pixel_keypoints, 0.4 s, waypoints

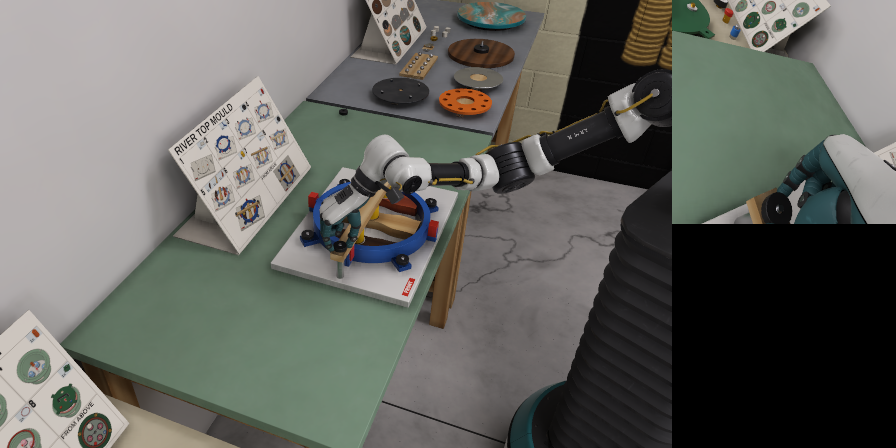R 9 44 1333, 1 79 61, -95 19 -23, 13, tips 15 27 125, 15 66 126, 7 43 74, -10 40 66, -21 39 59. Base. Camera 970, -1 -79 -61

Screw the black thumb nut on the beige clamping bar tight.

R503462500507527499499530502t503532487i505470487m500500495r500500495l500500497 B500500500
